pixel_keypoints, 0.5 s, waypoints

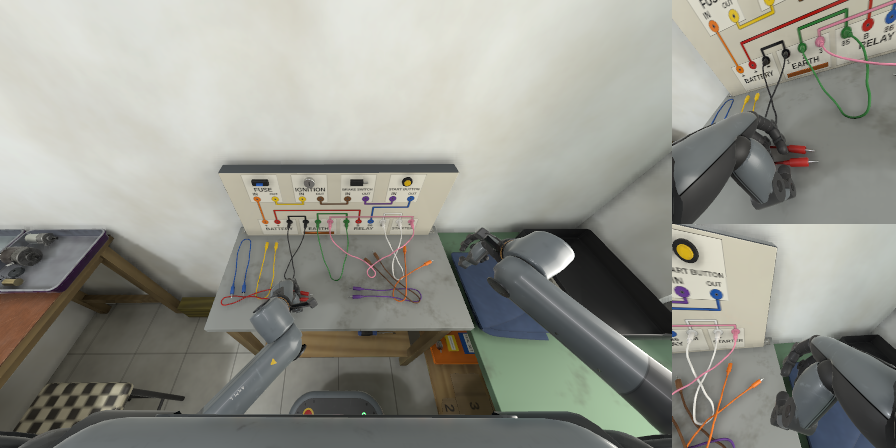R 352 90 628, -35 52 78, 56 -55 62, 11, tips 18 27 107, 26 65 109, 6 44 75, -13 40 67. L -120 238 707, 25 57 78, 40 67 -62, 6, tips 17 -31 107, 25 -62 108, 6 -44 74, -13 -40 66. Base. Head 0 49. Camera 699, 0 -66 -75

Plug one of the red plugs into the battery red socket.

R663516499622554495625540503t500500500i500500500m500501501r500500500 L445594517463616519461610511t501495498i500506498m500500498r500500498 B500500500 E501500
